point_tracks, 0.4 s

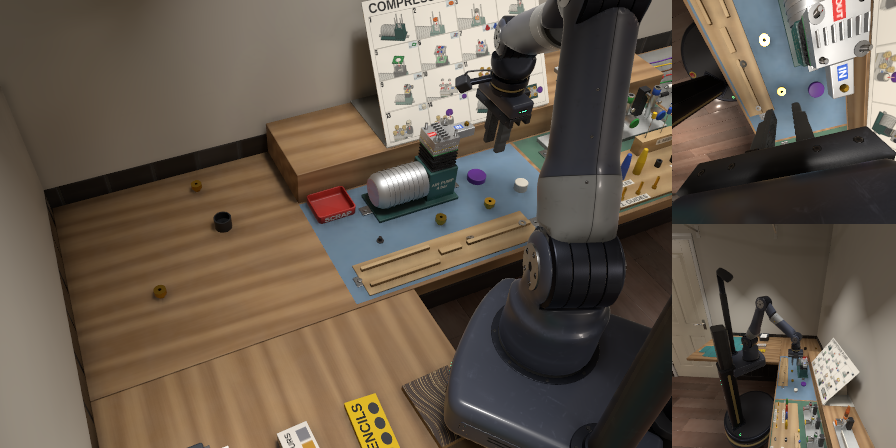R 309 -162 1283, -1 71 71, -40 -65 64, 25. Base. Camera 964, 1 -71 -71
0: (505.8, 87.5, 1.198)
1: (500.1, 146.6, 1.269)
2: (487.3, 133.5, 1.298)
base: (0.000, 0.000, 0.000)

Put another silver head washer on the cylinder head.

0: (531.4, 133.7, 1.217)
1: (524.7, 189.5, 1.287)
2: (511.5, 175.6, 1.316)
